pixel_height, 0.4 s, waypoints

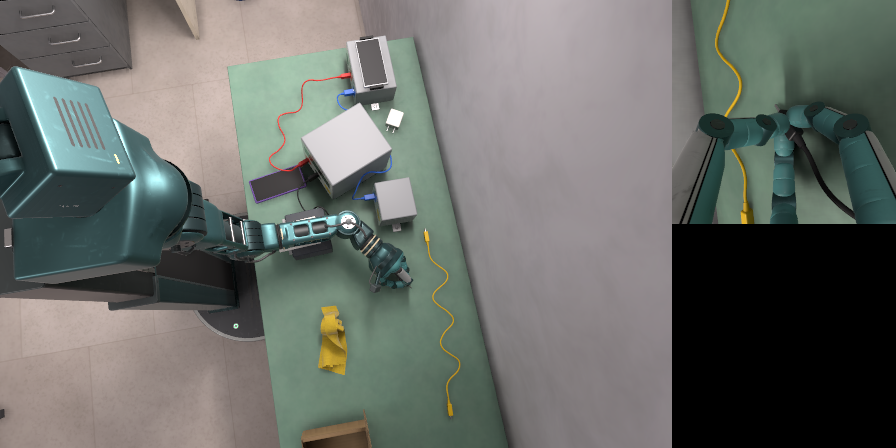R 189 1236 81, 55 70 -47, -53 72 45, 2, tips 0 -4 145, 10 6 151, -11 6 150. Base. Camera 1253, 0 98 19, 100 0 0

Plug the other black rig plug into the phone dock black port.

R403278045500500500540t500520485i457477451m542478454
